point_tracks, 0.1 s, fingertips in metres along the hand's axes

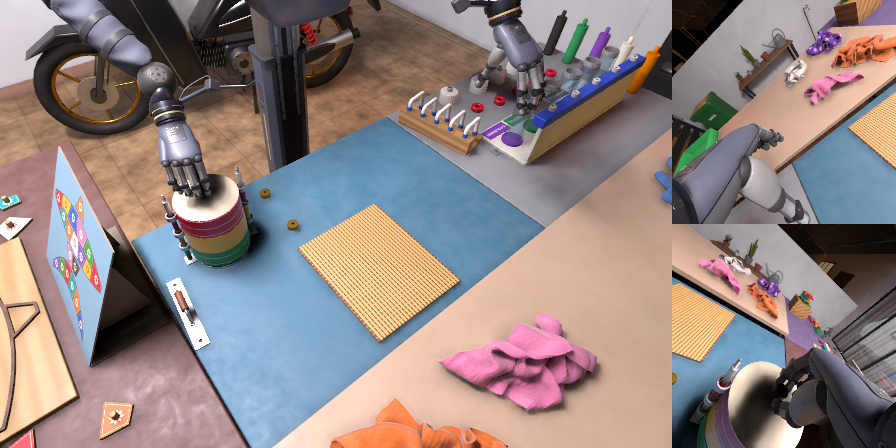R -281 -79 873, 10 78 62, 39 54 -74, 17, tips 15 31 124, 22 64 126, 4 62 125, -12 58 122, -28 59 109. L 337 -262 848, -1 65 76, -56 -63 53, 96, tips 15 12 123, 21 -106 124, 4 -106 125, -13 -107 122, -28 -104 102. Base. Camera 818, 1 -65 -76
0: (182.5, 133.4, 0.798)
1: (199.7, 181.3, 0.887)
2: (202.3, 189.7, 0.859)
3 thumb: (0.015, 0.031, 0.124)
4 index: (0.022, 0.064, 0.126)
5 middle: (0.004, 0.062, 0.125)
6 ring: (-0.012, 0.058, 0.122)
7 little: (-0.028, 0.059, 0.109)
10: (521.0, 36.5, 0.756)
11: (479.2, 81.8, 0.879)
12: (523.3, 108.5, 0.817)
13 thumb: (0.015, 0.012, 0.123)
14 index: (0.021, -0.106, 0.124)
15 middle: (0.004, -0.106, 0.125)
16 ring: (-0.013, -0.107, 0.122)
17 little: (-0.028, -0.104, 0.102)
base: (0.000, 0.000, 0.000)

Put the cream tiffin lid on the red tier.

0: (182.2, 132.8, 0.797)
1: (199.4, 180.6, 0.886)
2: (202.3, 189.7, 0.857)
3 thumb: (0.015, 0.029, 0.124)
4 index: (0.022, 0.066, 0.126)
5 middle: (0.004, 0.064, 0.125)
6 ring: (-0.012, 0.060, 0.122)
7 little: (-0.028, 0.062, 0.109)
10: (521.0, 36.5, 0.756)
11: (479.2, 81.8, 0.878)
12: (523.3, 108.6, 0.817)
